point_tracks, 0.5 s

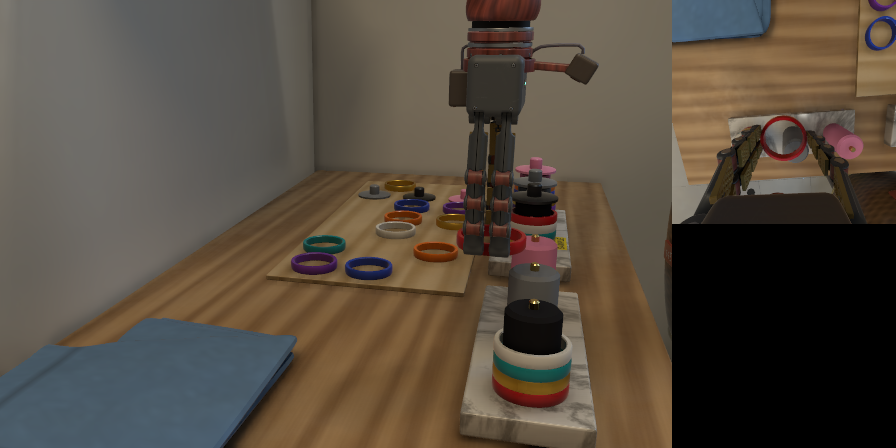R 165 3 740, 1 96 28, 30 -27 92, 71. Base. Camera 372, -1 -96 -27
0: (495.4, 112.2, 0.706)
1: (485.5, 237.8, 0.698)
2: (493.6, 214.5, 0.781)
base: (0.000, 0.000, 0.000)

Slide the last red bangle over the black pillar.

0: (541.9, 136.5, 0.618)
1: (533.4, 279.4, 0.611)
2: (534.4, 251.2, 0.688)
